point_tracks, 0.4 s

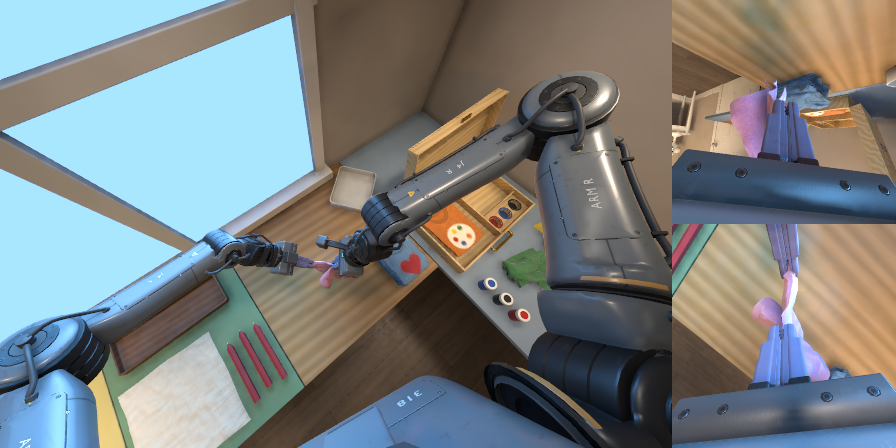R 4 118 649, -34 36 87, 4 -92 40, 3. L -86 131 732, 71 29 64, 11 -95 30, 2. Base. Head -25 67. Camera 916, 0 -40 -92
0: (353.6, 253.7, 0.545)
1: (336.3, 267.8, 0.645)
2: (336.6, 259.8, 0.654)
10: (276.4, 255.8, 0.655)
11: (309.2, 259.7, 0.736)
12: (308.1, 266.5, 0.729)
base: (0.000, 0.000, 0.000)
head: (-0.429, 1.162)

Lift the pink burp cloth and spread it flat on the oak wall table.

0: (353.6, 253.6, 0.544)
1: (336.0, 273.8, 0.637)
2: (336.8, 253.9, 0.660)
10: (276.1, 255.5, 0.651)
11: (309.0, 259.7, 0.731)
12: (308.1, 265.9, 0.725)
